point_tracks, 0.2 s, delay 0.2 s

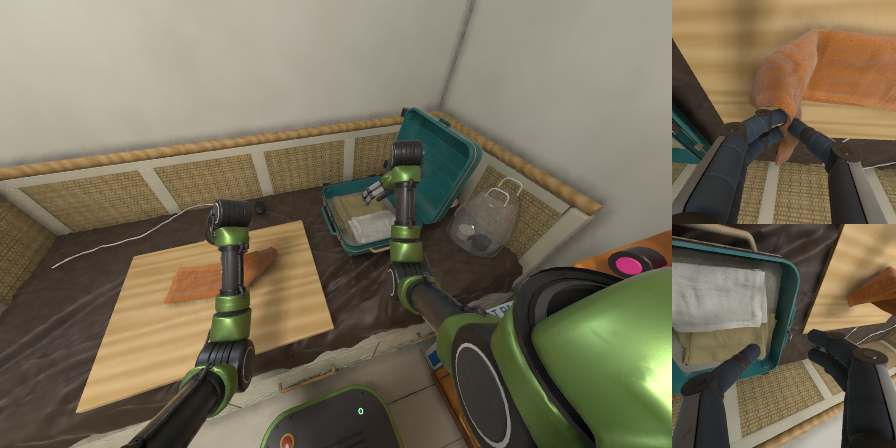R 136 -90 816, -49 49 72, -77 14 -62, 52, tips 0 -35 145, 12 34 147, -12 34 147. L -325 82 757, 2 43 90, -99 16 -5, 0, tips 0 12 145, 12 -3 146, -12 -6 146. Base. Head -18 46. Camera 793, 0 -69 -72
0: (394.8, 177.2, 0.730)
1: (378.8, 197.5, 0.839)
2: (365.6, 199.0, 0.794)
3: (0.000, -0.035, 0.145)
4: (0.012, 0.034, 0.147)
5: (-0.012, 0.034, 0.147)
10: (222.1, 233.6, 0.649)
11: (235.9, 247.9, 0.757)
12: (241.9, 246.9, 0.758)
13: (0.000, 0.012, 0.145)
14: (0.012, -0.003, 0.146)
15: (-0.012, -0.006, 0.146)
base: (0.000, 0.000, 0.000)
head: (-0.313, 0.803)

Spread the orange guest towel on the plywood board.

10: (187.4, 235.0, 0.629)
11: (212.0, 248.2, 0.739)
12: (217.7, 247.0, 0.737)
13: (0.000, -0.018, 0.128)
14: (0.012, 0.018, 0.134)
15: (-0.012, 0.017, 0.133)
